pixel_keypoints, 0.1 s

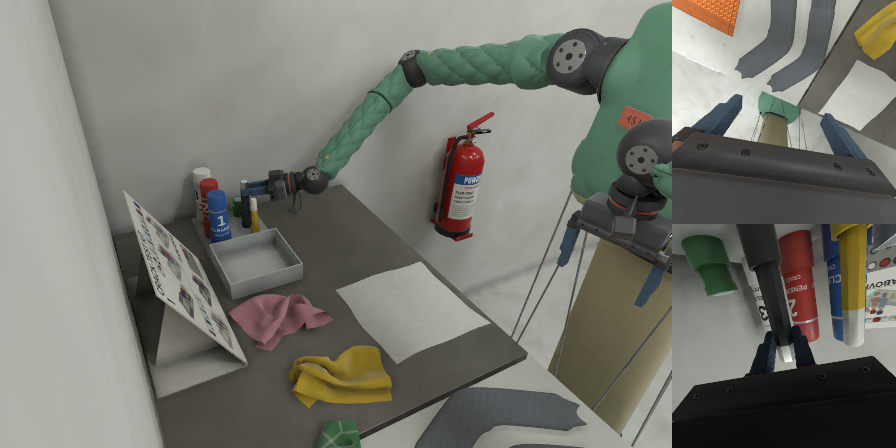R -271 -103 1429, -99 14 -2, 9 54 -84, 23. L 410 81 733, -3 84 54, -65 -43 62, 110. Base. Camera 838, 3 -84 -55

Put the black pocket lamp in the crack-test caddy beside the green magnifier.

R449440501410447494409451508 L791478500 B500500500
